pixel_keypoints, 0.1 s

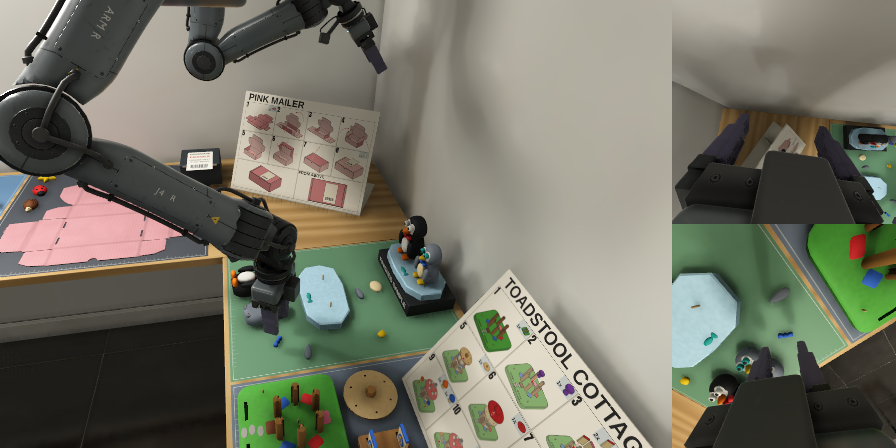R -119 189 865, -4 81 59, -30 55 -78, 37. L 108 -436 1172, 52 64 57, 15 59 -79, 94. Base. Camera 1514, 5 -81 -59

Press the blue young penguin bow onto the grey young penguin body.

R438584505446634505434665505 L517197500
